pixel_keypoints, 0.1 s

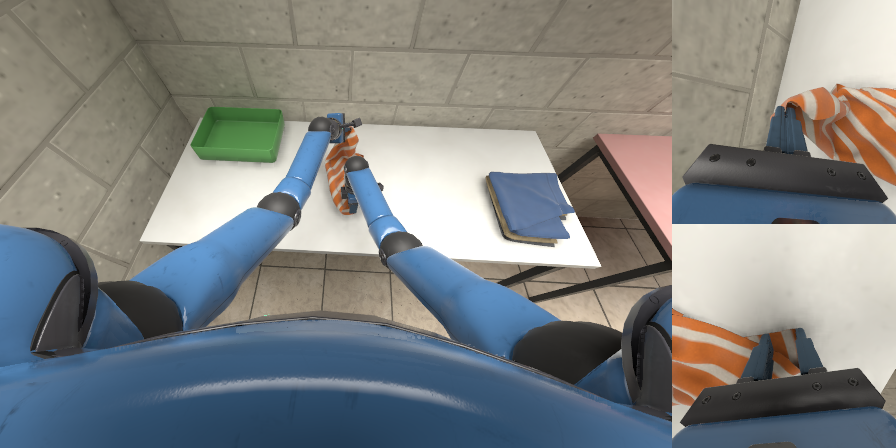R 65 -71 935, 0 47 88, 10 88 -47, 34. L 37 -370 900, 36 -38 85, 4 92 40, 2. Base. Head 5 62. Camera 813, 0 -47 -88

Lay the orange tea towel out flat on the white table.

R517446506 L497357500509362503508348498 B500500500
